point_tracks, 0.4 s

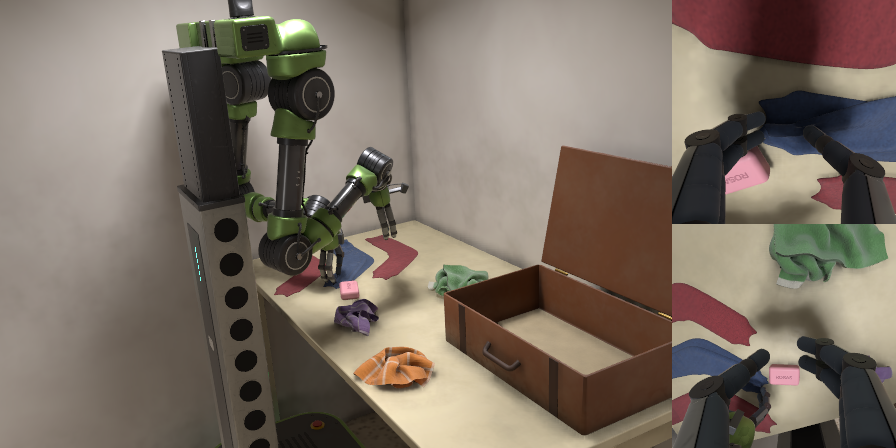R 147 19 1904, 24 89 38, 14 35 -92, 30, tips 0 -24 145, 12 23 146, -12 23 146. L -6 153 2047, 9 95 31, 43 -32 84, 42, tips 0 30 145, 12 -29 147, -12 -29 147. Base. Camera 815, -9 -95 -31
0: (377.3, 191.3, 1.859)
1: (384.8, 226.5, 1.927)
2: (388.5, 232.9, 1.881)
3: (0.000, -0.024, 0.145)
4: (0.012, 0.023, 0.146)
5: (-0.012, 0.023, 0.146)
10: (329.5, 236.0, 2.010)
11: (337.3, 269.0, 2.073)
12: (328.6, 276.8, 2.021)
13: (0.000, 0.030, 0.145)
14: (0.012, -0.029, 0.147)
15: (-0.012, -0.029, 0.147)
base: (0.000, 0.000, 0.000)

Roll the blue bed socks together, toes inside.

0: (377.2, 191.3, 1.858)
1: (384.7, 226.5, 1.927)
2: (388.4, 232.9, 1.881)
3: (0.000, -0.025, 0.146)
10: (329.8, 240.7, 2.014)
11: (337.6, 273.5, 2.078)
12: (328.9, 281.3, 2.026)
